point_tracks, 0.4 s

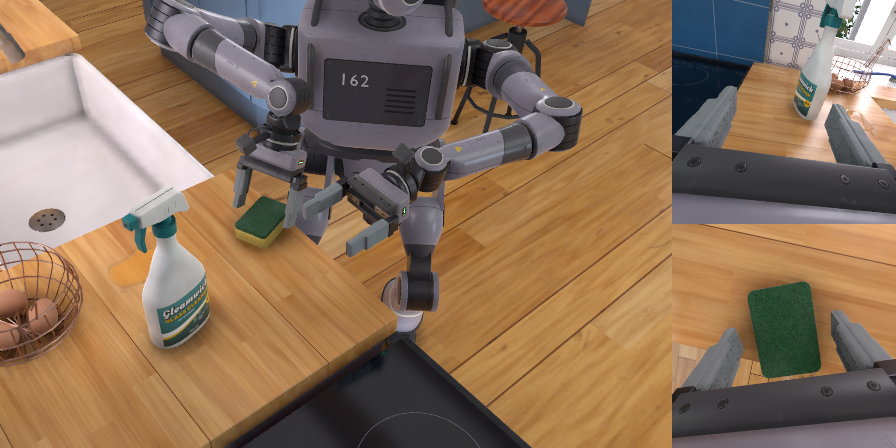R -127 -25 1245, -23 90 36, -88 -35 31, 94. L -7 5 1072, -76 46 -45, -65 -54 54, 94. Camera 1791, 4 -74 -68
0: (277.1, 145.4, 1.202)
1: (291.1, 220.2, 1.228)
2: (236.5, 198.2, 1.263)
10: (387.6, 191.5, 1.126)
11: (307.2, 206.6, 1.103)
12: (355.0, 246.9, 1.041)

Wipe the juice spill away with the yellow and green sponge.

0: (275.3, 157.0, 1.213)
1: (287.8, 230.2, 1.240)
2: (236.6, 209.3, 1.273)
10: (387.7, 191.5, 1.126)
11: (307.3, 206.7, 1.103)
12: (355.1, 247.0, 1.041)
